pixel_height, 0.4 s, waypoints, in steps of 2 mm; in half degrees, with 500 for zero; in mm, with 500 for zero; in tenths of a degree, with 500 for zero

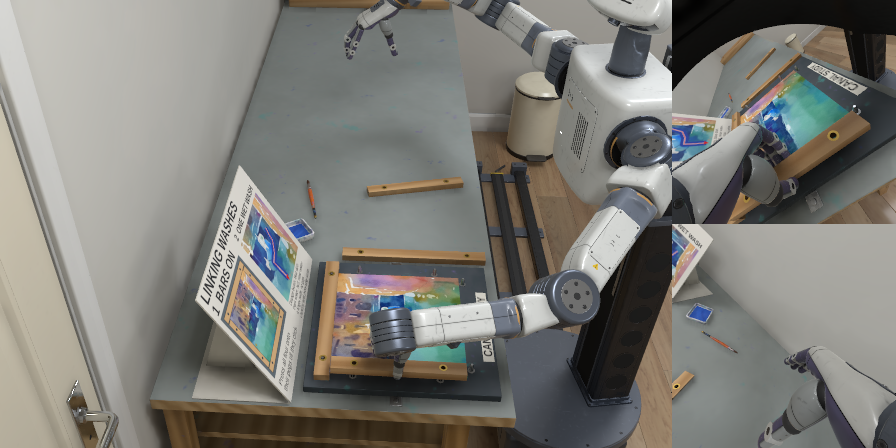R 87 794 1751, 0 100 0, -99 0 -10, 96, tips 15 -12 123, 21 106 124, 4 106 125, -13 107 122, -28 104 102. L 110 1055 925, 0 100 0, -10 0 -99, 25, tips 15 -25 124, 21 -65 125, 3 -65 125, -13 -65 122, -28 -62 109. Base. Camera 1934, -1 61 79, 100 1 0

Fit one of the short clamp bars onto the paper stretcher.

R371052570t500500500 L396365436500500499485t500486497i500508498m500503499r500502499l500500500 B500500500
